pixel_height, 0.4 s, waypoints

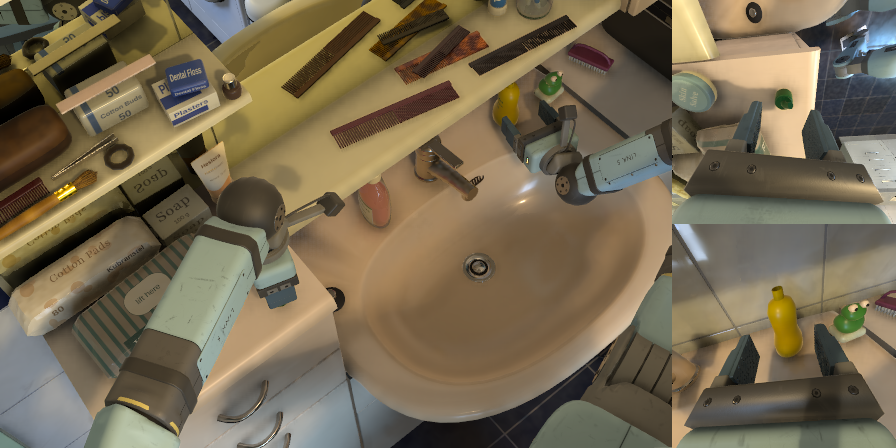R 251 1256 944, -41 8 91, 91 0 41, 69. L -163 961 483, 0 100 0, 37 0 -93, 51. Camera 1322, -7 86 50, 100 8 0

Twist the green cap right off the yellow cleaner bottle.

R538130080 L269265395
